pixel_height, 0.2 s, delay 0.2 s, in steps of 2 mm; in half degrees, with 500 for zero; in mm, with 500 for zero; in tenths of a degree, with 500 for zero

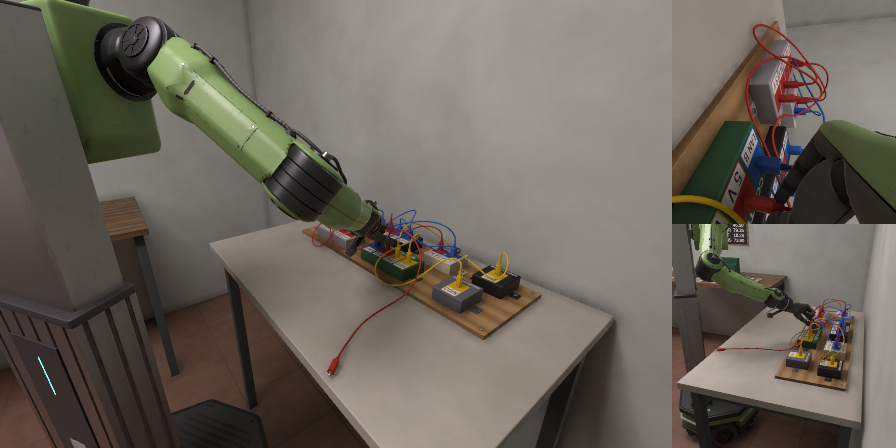R 138 372 841, 70 63 34, -39 -7 92, 3, tips 15 32 124, 16 56 126, 6 44 74, -10 40 66. Base. Camera 1258, -1 36 93, 100 2 0

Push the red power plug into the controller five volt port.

R385239442500499500497t501513496i502488495m501500497r500500497 B500500500
